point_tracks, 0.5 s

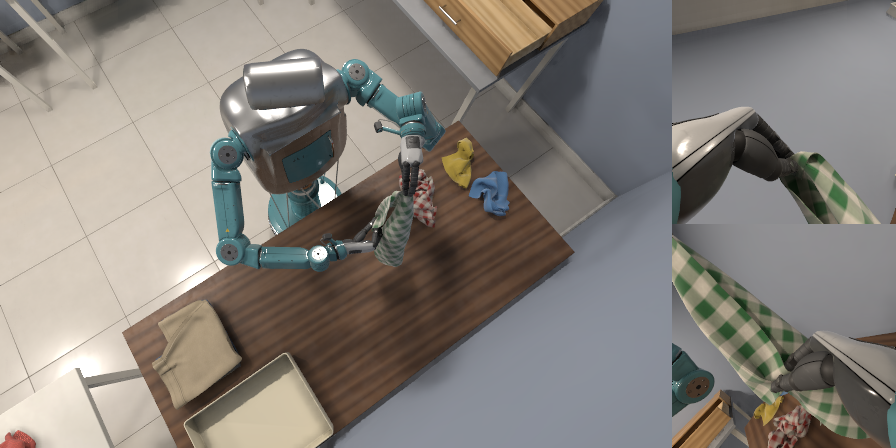R 132 -3 1213, 48 -81 34, 88 46 -15, 0, tips 14 40 126, 21 52 126, 4 50 126. L 180 -85 934, -1 92 39, 0 -39 92, 0, tips 14 -34 125, 17 -47 124, 5 -48 126. Base. Camera 1487, 0 -29 -96
0: (358.0, 252.2, 1.172)
1: (371.9, 220.7, 1.214)
2: (377.3, 223.4, 1.211)
3: (0.014, 0.040, 0.126)
4: (0.021, 0.052, 0.126)
5: (0.004, 0.050, 0.126)
10: (409.5, 142.8, 0.886)
11: (404.8, 188.8, 0.943)
12: (406.2, 191.2, 0.924)
13: (0.014, -0.034, 0.125)
14: (0.017, -0.047, 0.124)
15: (0.005, -0.048, 0.126)
base: (0.000, 0.000, 0.000)

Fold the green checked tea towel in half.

0: (336.8, 255.6, 1.118)
1: (354.3, 227.1, 1.179)
2: (359.6, 230.1, 1.174)
3: (0.018, 0.068, 0.116)
4: (0.019, 0.034, 0.119)
5: (0.005, 0.041, 0.121)
10: (412.4, 142.7, 0.896)
11: (411.2, 188.0, 0.953)
12: (413.3, 190.4, 0.935)
13: (0.017, -0.057, 0.117)
14: (0.020, -0.036, 0.120)
15: (0.005, -0.040, 0.122)
